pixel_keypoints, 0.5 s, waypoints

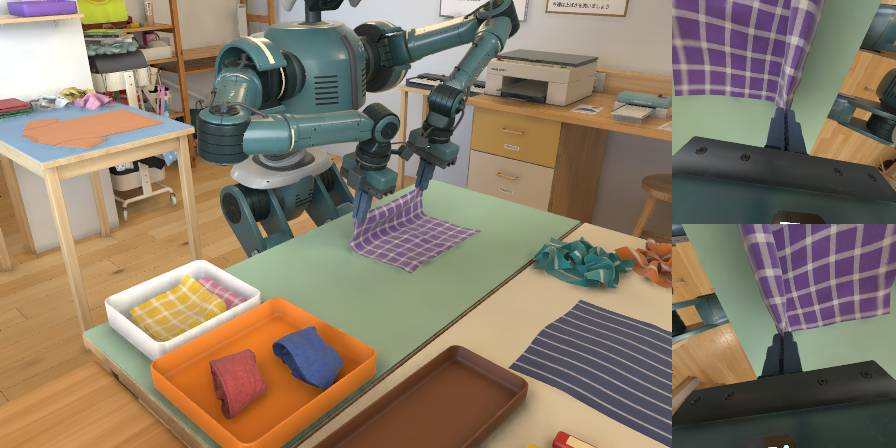R 50 -21 1185, -15 81 56, 70 49 -52, 3. L 202 -94 1332, -16 81 56, -70 -49 51, 2. Base. Camera 565, -1 -91 -42

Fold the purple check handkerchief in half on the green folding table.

R553418471531482480541493479 L617377474595439479600444483 B501500500
